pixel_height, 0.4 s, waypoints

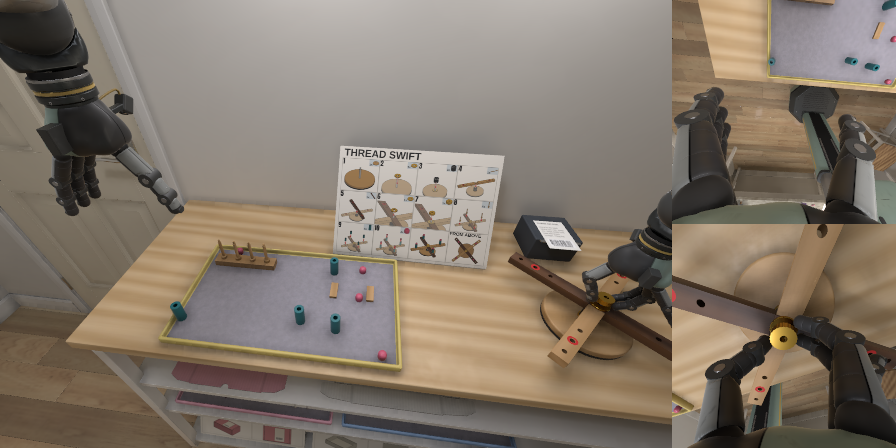R 560 514 376, -1 100 0, 87 0 -49, 25, tips 0 -22 145, 23 20 147, 0 21 147, -23 102 129. L -316 259 369, 0 100 0, 99 0 -11, 126, tips 0 76 145, 23 -74 147, 0 -74 147, -23 -74 147. Base. Camera 614, 0 64 77, 100 0 0

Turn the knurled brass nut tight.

R606299100500523500483t500508498i500493499m500494498r500497503 L125199356500500500500 B500500500
